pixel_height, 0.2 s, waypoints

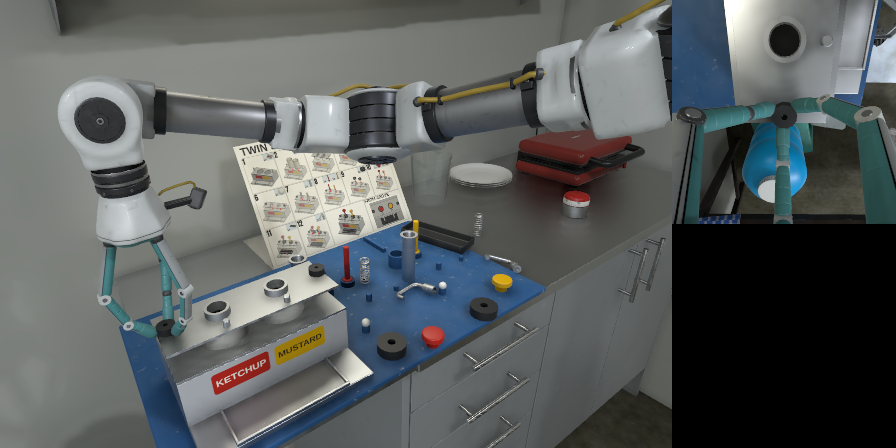R -259 374 480, 0 100 0, 7 0 -100, 20, tips 0 -17 199, 16 6 199, -13 6 198. Base. Camera 525, -2 43 90, 100 6 0

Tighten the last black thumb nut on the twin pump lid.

R165324152500508500485t500518494i472492489m517482491 B500500500
